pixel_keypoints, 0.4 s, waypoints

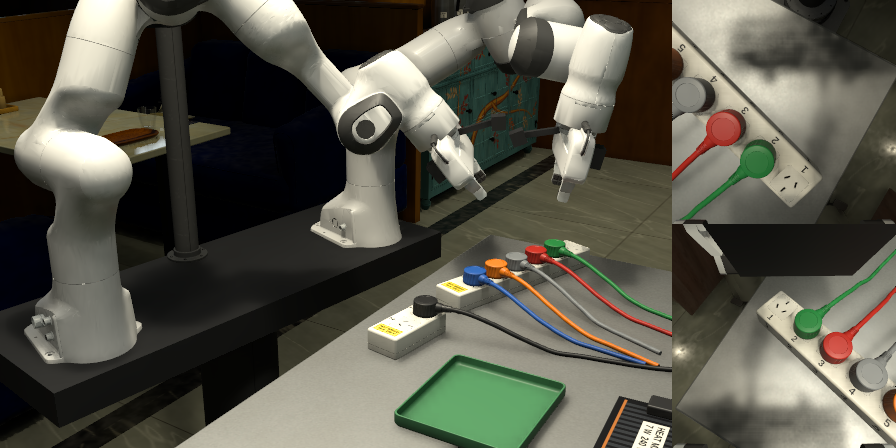R 250 -71 1475, 65 74 17, -15 35 -92, 80. L 386 -66 1451, -19 91 37, 15 -34 93, 80. Camera 588, -2 -94 -34

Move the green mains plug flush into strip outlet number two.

done
